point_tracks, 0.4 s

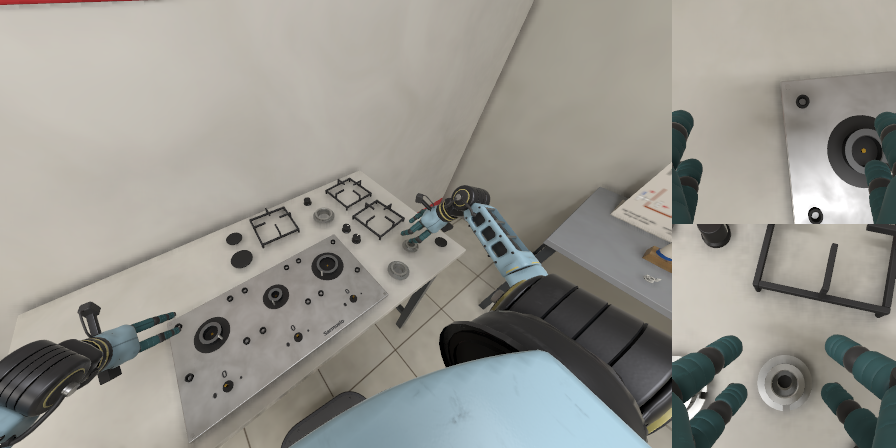R 261 21 765, -39 38 83, 58 -60 55, 52, tips 19 -34 131, 19 34 131, -19 34 131, -19 -34 131. L -434 253 494, -24 26 93, 87 -36 33, 112, tips 19 66 131, 19 -66 131, -19 -66 131, -19 66 131. Base. Camera 670, 0 -67 -74
0: (438.9, 214.5, 0.664)
1: (407.2, 235.9, 0.745)
2: (415.4, 222.8, 0.784)
3: (0.019, -0.034, 0.131)
4: (0.019, 0.034, 0.131)
5: (-0.019, 0.034, 0.131)
6: (-0.019, -0.034, 0.131)
10: (97.5, 353.0, 0.382)
11: (171.4, 322.6, 0.516)
12: (101.9, 354.1, 0.473)
13: (0.019, 0.066, 0.131)
14: (0.019, -0.066, 0.131)
15: (-0.019, -0.066, 0.131)
16: (-0.019, 0.066, 0.131)
base: (0.000, 0.000, 0.000)

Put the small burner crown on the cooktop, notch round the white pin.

0: (436.5, 219.3, 0.680)
1: (405.7, 239.7, 0.760)
2: (413.8, 226.7, 0.800)
6: (-0.019, -0.035, 0.132)
10: (97.2, 353.0, 0.382)
11: (171.2, 322.8, 0.515)
12: (101.7, 354.3, 0.472)
